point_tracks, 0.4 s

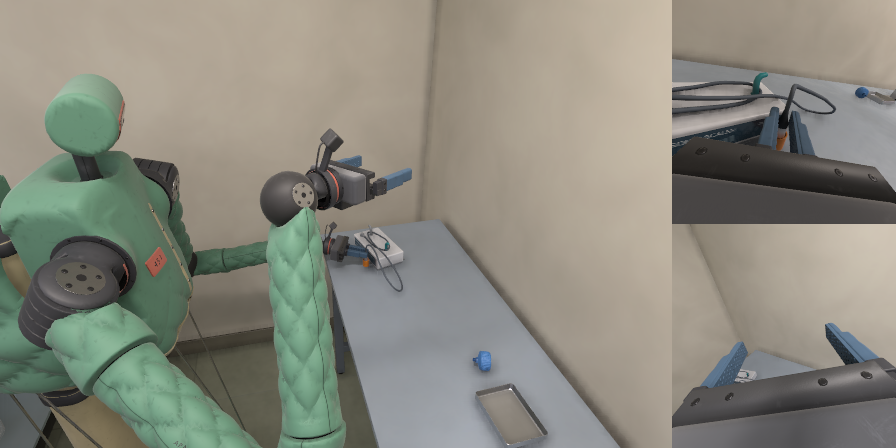R 80 -103 771, 73 -32 61, 68 29 -67, 110. L 107 109 1569, 97 18 -16, -23 49 -84, 16. Base. Camera 1827, -4 -85 -52
0: (330.3, 184.1, 0.698)
1: (353.1, 160.4, 0.815)
2: (406.7, 174.8, 0.728)
10: (332.6, 246.0, 1.588)
11: (362.9, 254.7, 1.554)
12: (364.5, 249.5, 1.584)
base: (0.000, 0.000, 0.000)

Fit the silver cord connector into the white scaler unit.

0: (330.4, 184.1, 0.698)
1: (353.2, 160.3, 0.815)
2: (406.6, 174.7, 0.728)
10: (332.6, 249.3, 1.596)
11: (363.1, 256.9, 1.569)
12: (364.1, 254.0, 1.586)
